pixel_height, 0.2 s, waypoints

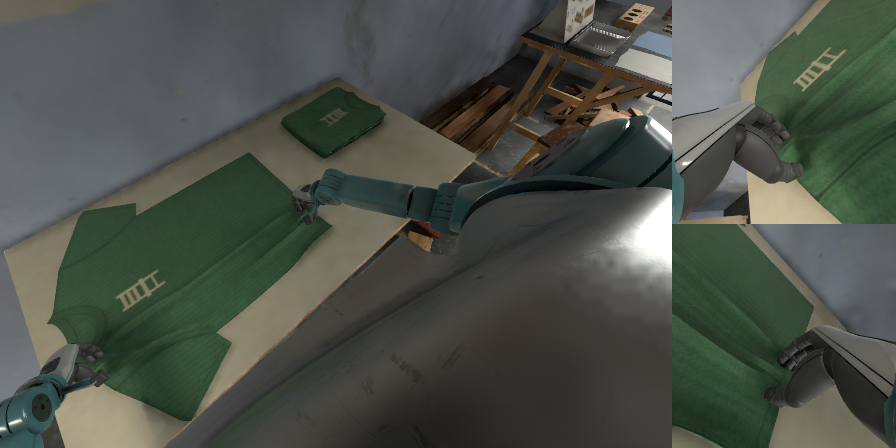R -90 673 474, 0 100 0, -69 0 73, 41, tips 15 19 125, 21 75 125, 4 75 125. L -529 673 54, 0 100 0, 69 0 -73, 41, tips 15 -19 125, 21 -75 125, 4 -75 125. Base. Head -43 57. Camera 689, 0 84 54, 100 0 0

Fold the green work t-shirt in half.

R306212013500501500462t502525494i499484496m500491498 L099365014500501500462t502475494i500516497m500510498 B500500500 E501500
